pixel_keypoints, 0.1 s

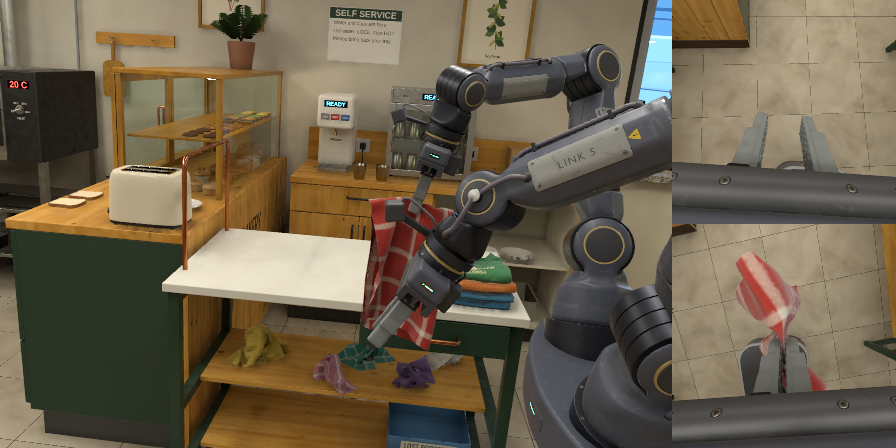R 147 -34 1090, -31 90 31, 22 -25 94, 4. L 60 141 786, -57 75 33, 22 -25 94, 30. Base. Camera 1452, 6 -96 -27

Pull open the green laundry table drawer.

R602380500577473498579468503 L600558501547645501541669501 B509507475
